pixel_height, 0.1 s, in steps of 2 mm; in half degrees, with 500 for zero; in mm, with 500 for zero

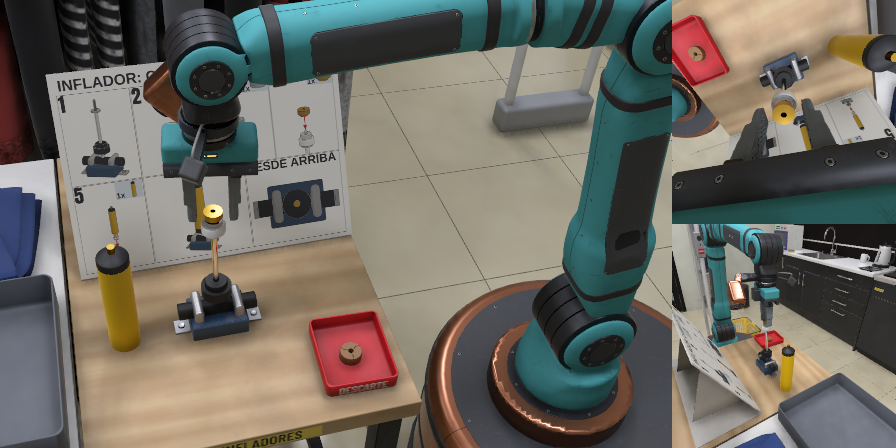R -108 745 807, 0 100 0, -99 0 -13, 40. Camera 1742, 4 69 73, 100 -6 0

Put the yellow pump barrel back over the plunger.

R211189515500494500500
